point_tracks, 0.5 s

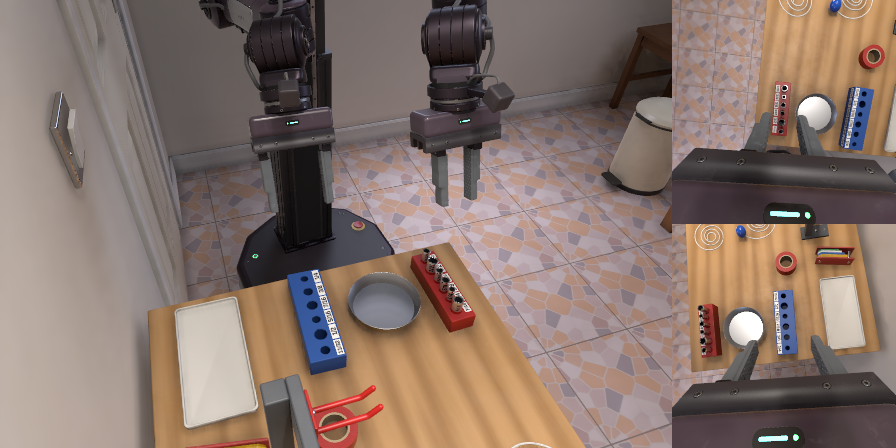R -50 -36 727, 13 96 24, -97 17 -19, 68. L 168 -43 720, 11 91 40, -95 22 -24, 34. Camera 671, 0 -73 -68
0: (287.4, 111.4, 0.699)
1: (330.1, 192.6, 0.736)
2: (269.0, 202.8, 0.719)
10: (453.9, 106.5, 0.672)
11: (438.0, 196.4, 0.713)
12: (472.2, 188.5, 0.726)

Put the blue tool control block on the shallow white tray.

0: (288.4, 118.9, 0.707)
1: (330.6, 198.8, 0.744)
2: (270.2, 209.1, 0.727)
10: (452.4, 114.0, 0.679)
11: (436.8, 202.5, 0.721)
12: (470.6, 194.6, 0.734)
